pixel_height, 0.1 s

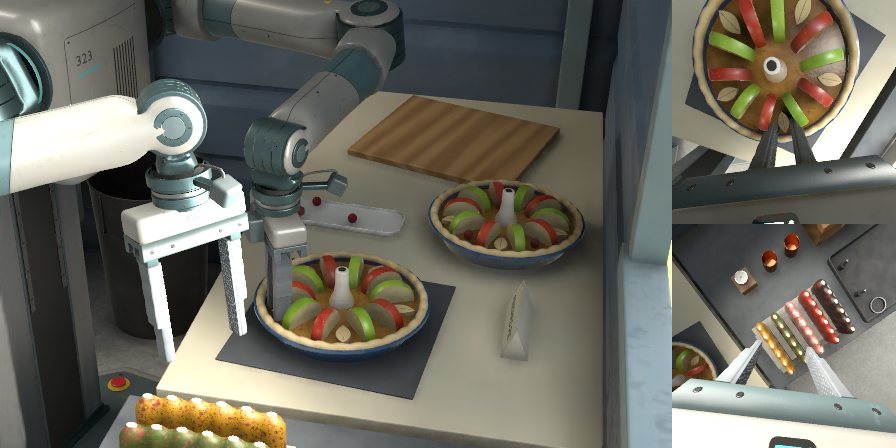R -143 740 1009, 10 99 -14, -82 0 -57, 80. L -72 908 1313, 0 100 1, 32 1 -95, 23. Base. Camera 958, 1 51 86, 100 -1 0

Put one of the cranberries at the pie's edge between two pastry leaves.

R201335218 L278297063 B500500500
